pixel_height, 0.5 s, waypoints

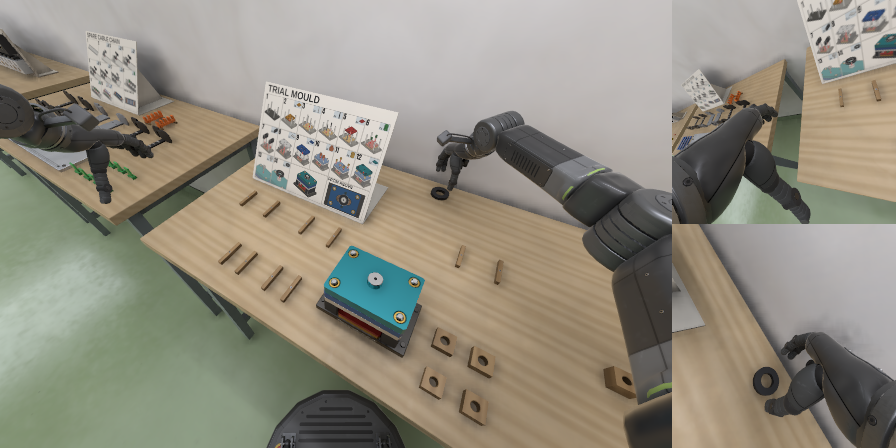R 330 454 602, 0 100 -1, 1 1 100, 76, tips 15 1 124, 24 92 125, 6 92 125, -10 40 66, -21 39 59. L -440 327 429, 1 100 0, 0 0 -100, 96, tips 15 31 112, 21 -123 112, 4 -125 114, -12 -125 109, -29 -121 88. Base. Head 0 46. Camera 528, 0 74 67, 100 0 0

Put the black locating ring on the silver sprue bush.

R440190015502500500499t500500500i500500500m500500500r500500500l500500500 L130177202t500500500i500500500m500500500r500500500l500501500 B500500500
